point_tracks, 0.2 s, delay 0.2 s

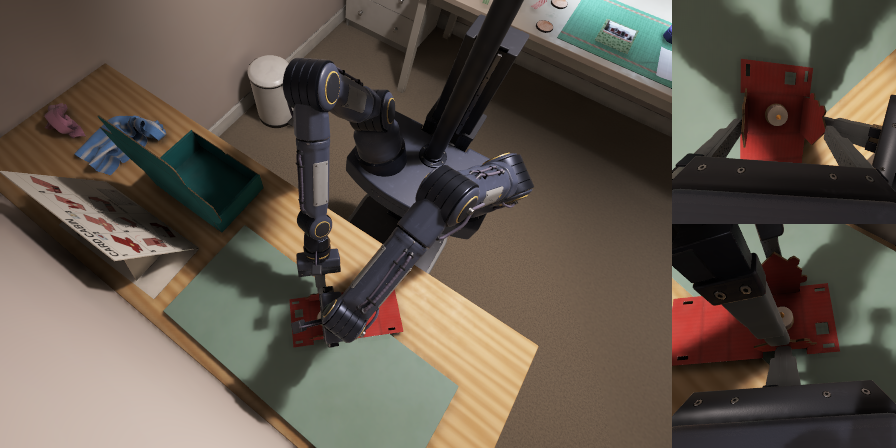R -41 181 955, 5 83 56, -99 11 -8, 0. L -27 238 896, -20 21 96, -12 -97 19, 110. Base. Camera 1025, 3 -41 -91
0: (316.8, 254.5, 0.889)
1: (323.7, 287.5, 0.956)
2: (316.6, 288.4, 0.955)
10: (333.5, 316.2, 0.781)
11: (321.8, 288.8, 0.909)
12: (327.5, 339.7, 0.884)
base: (0.000, 0.000, 0.000)

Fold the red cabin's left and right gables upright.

0: (316.8, 253.6, 0.890)
1: (323.7, 286.7, 0.958)
2: (316.6, 287.6, 0.956)
10: (333.1, 311.3, 0.787)
11: (321.9, 288.5, 0.918)
12: (327.7, 339.2, 0.883)
